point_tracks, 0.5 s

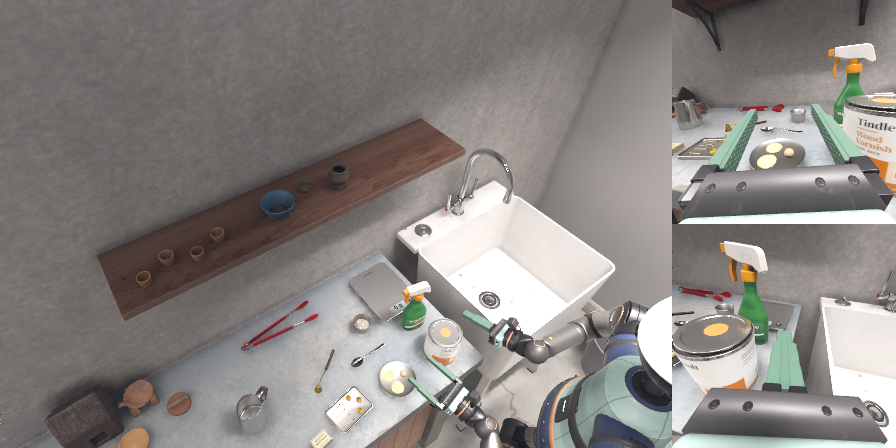R 421 291 1467, -70 -35 62, 70 -51 50, 0. L 252 429 1346, -73 -59 35, 68 -54 50, 80. Camera 1384, -1 -69 -72
0: (500.9, 332.4, 1.393)
1: (464.5, 315.7, 1.462)
2: (467.9, 311.9, 1.472)
10: (453.7, 398.3, 1.304)
11: (430.1, 357.1, 1.371)
12: (410.3, 380.8, 1.321)

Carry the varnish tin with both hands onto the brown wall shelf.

0: (494.1, 337.7, 1.412)
1: (458.5, 321.1, 1.482)
2: (461.9, 317.3, 1.492)
10: (452.5, 396.0, 1.333)
11: (429.5, 355.8, 1.400)
12: (410.1, 378.9, 1.350)
